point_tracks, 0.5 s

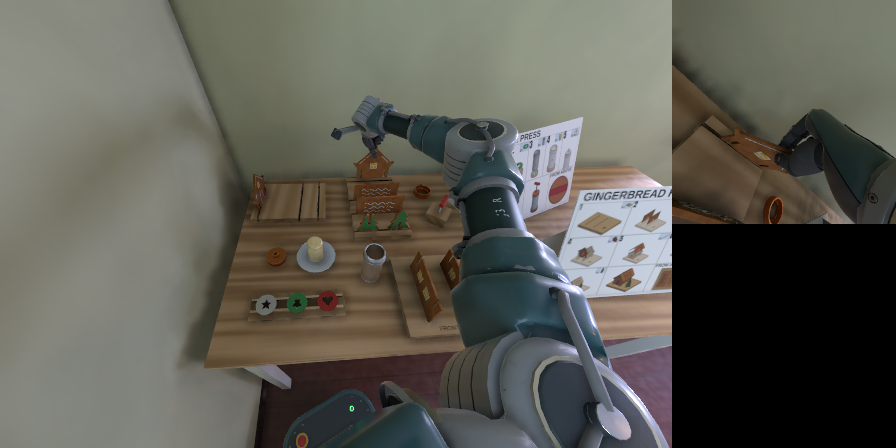R 136 -256 811, 36 57 74, -7 -77 63, 1, tips 14 37 125, 17 53 124, 4 53 125, -10 40 66, -21 39 59. Base. Head -26 49. Camera 599, 0 -66 -76
0: (363.8, 122.5, 0.723)
1: (373.1, 154.0, 0.805)
2: (372.1, 150.7, 0.818)
3: (0.014, 0.037, 0.125)
4: (0.017, 0.053, 0.124)
5: (0.004, 0.053, 0.125)
6: (-0.010, 0.040, 0.066)
7: (-0.021, 0.039, 0.059)
base: (0.000, 0.000, 0.000)
head: (-0.458, 0.850)

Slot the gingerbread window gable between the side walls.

0: (380.4, 102.9, 0.592)
1: (389.4, 142.9, 0.674)
2: (387.9, 139.3, 0.687)
3: (0.017, 0.060, 0.116)
4: (0.019, 0.038, 0.118)
5: (0.004, 0.048, 0.123)
6: (-0.010, 0.041, 0.066)
